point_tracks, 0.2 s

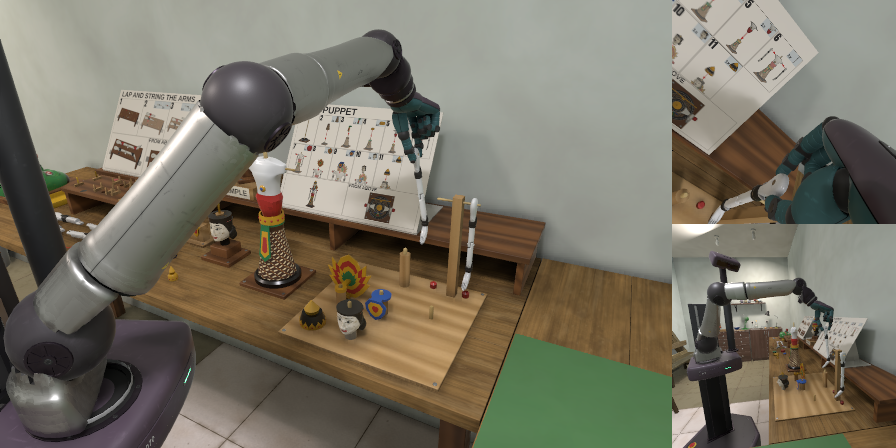R 162 -144 942, 22 91 36, 52 -42 74, 10, tips 15 29 124, 16 63 126, 7 45 63, -10 43 56, -22 42 51. Base. Camera 592, -4 -91 -42
0: (405.0, 92.4, 0.899)
1: (411.9, 154.4, 0.931)
2: (417.6, 149.9, 0.953)
3: (0.015, 0.029, 0.124)
4: (0.016, 0.063, 0.126)
5: (0.007, 0.045, 0.063)
6: (-0.010, 0.043, 0.056)
7: (-0.022, 0.042, 0.051)
base: (0.000, 0.000, 0.000)

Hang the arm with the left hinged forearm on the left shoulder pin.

0: (383.8, 64.8, 0.894)
1: (397.8, 126.6, 0.924)
2: (402.0, 123.8, 0.938)
3: (0.016, 0.047, 0.119)
4: (0.018, 0.045, 0.120)
6: (-0.010, 0.044, 0.056)
